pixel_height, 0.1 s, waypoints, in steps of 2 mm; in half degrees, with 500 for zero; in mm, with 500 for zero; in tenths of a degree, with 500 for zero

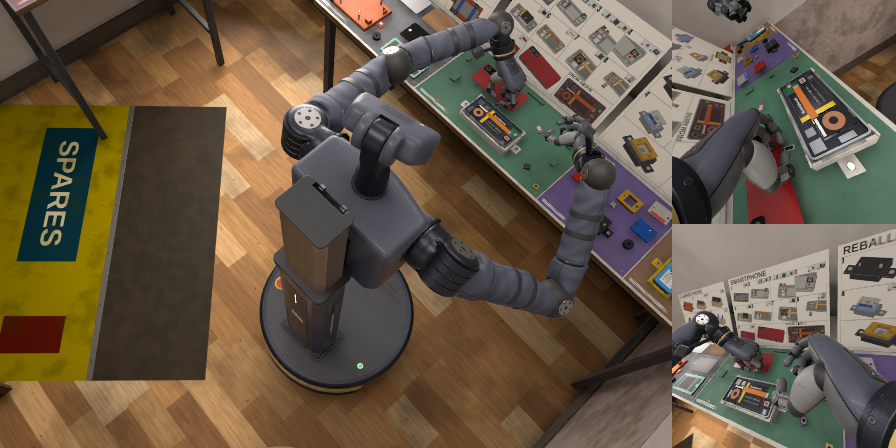R 591 1202 800, -54 60 59, 74 0 67, 10, tips 18 29 106, 18 65 108, 7 44 74, -10 40 66, -22 39 59. L 516 1350 981, -10 99 -10, -67 0 74, 5, tips 18 -33 106, 18 -62 108, 6 -43 74, -10 -40 66, -22 -39 60. Base. Camera 2164, 3 92 40, 100 -4 0

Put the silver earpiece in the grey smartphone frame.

R551126481500500500499t500500500i500500500m500500499r500501500l500500500 L495106399500500500501t500500499i500500499m500500500r500500500l501500500 B500500499
